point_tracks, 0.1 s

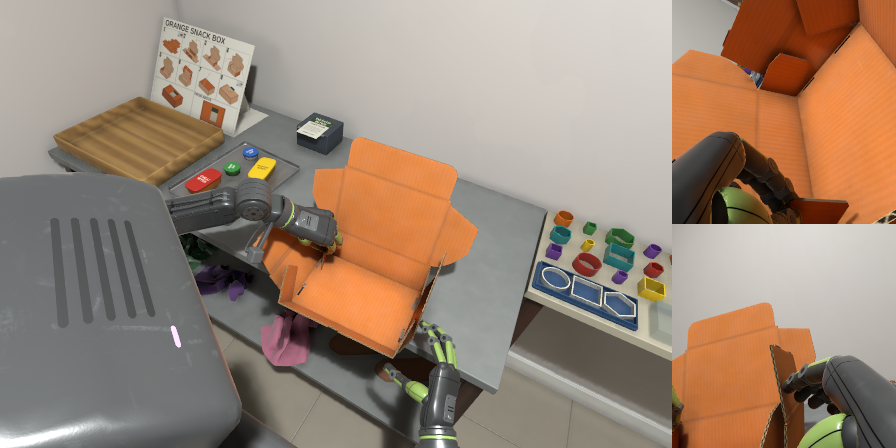R 134 231 698, -42 -45 79, 63 -77 -10, 90, tips 15 -6 125, 21 100 125, 4 99 125, -13 100 121, -27 96 106. L -27 54 862, 15 39 91, -97 -10 20, 0, tips 16 -43 122, 21 -54 125, 5 -55 125, -11 -43 118, -27 -51 109. Base. Camera 1564, 6 -71 -70
0: (450.3, 400.4, 0.604)
1: (388.2, 369.3, 0.704)
2: (426.6, 325.3, 0.693)
3: (0.015, -0.006, 0.125)
4: (0.021, 0.100, 0.125)
5: (0.004, 0.099, 0.125)
6: (-0.013, 0.100, 0.121)
7: (-0.027, 0.096, 0.106)
10: (312.7, 226.7, 0.753)
11: (319.2, 246.2, 0.864)
12: (327.7, 247.2, 0.860)
13: (0.016, -0.043, 0.122)
14: (0.021, -0.054, 0.125)
15: (0.005, -0.055, 0.125)
16: (-0.011, -0.043, 0.118)
17: (-0.027, -0.051, 0.109)
base: (0.000, 0.000, 0.000)

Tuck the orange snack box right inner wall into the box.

0: (442.9, 395.4, 0.607)
1: (382.1, 365.2, 0.707)
2: (420.1, 321.4, 0.696)
3: (0.015, -0.005, 0.125)
4: (0.021, 0.099, 0.126)
6: (-0.013, 0.099, 0.121)
7: (-0.028, 0.099, 0.105)
10: (313.3, 228.4, 0.760)
11: (318.9, 248.7, 0.870)
12: (327.3, 249.8, 0.866)
13: (0.017, -0.072, 0.105)
14: (0.019, -0.032, 0.114)
15: (0.005, -0.038, 0.114)
16: (-0.013, -0.055, 0.124)
